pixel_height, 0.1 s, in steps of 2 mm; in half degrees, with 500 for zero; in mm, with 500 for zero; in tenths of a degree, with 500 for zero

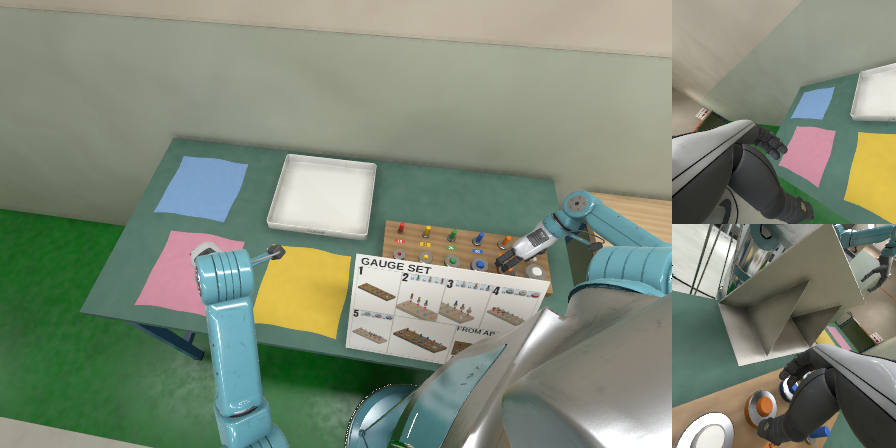R 475 901 417, 0 100 1, -94 0 -35, 60, tips 16 9 124, 22 84 125, 4 84 125. L -227 645 272, 0 100 0, 74 0 -67, 73, tips 15 -3 124, 21 -90 126, 4 -91 125. Base. Camera 1834, -2 86 52, 100 2 0

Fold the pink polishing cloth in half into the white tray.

R517257479500500500501t500500500i500500500m500500500 L225278594500500500479t500488500i500511500m500512500 B500500500
